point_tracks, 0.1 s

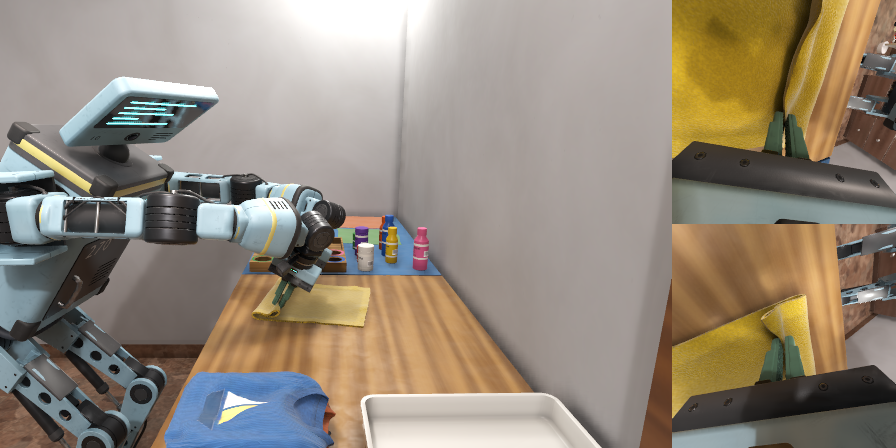R -137 186 1090, -43 82 38, -88 -48 3, 6. L -115 157 1234, -46 88 14, -88 -47 2, 6. Base. Camera 455, 2 -98 -22
0: (298.4, 260.7, 1.045)
1: (283.3, 302.3, 1.089)
2: (273.9, 297.2, 1.090)
10: (313.0, 242.3, 1.217)
11: (289.0, 278.2, 1.234)
12: (297.4, 282.6, 1.234)
base: (0.000, 0.000, 0.000)

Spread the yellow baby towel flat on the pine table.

0: (298.0, 261.2, 1.046)
1: (282.7, 302.8, 1.090)
2: (272.9, 297.3, 1.091)
10: (313.4, 243.1, 1.217)
11: (288.6, 278.4, 1.234)
12: (297.3, 283.2, 1.234)
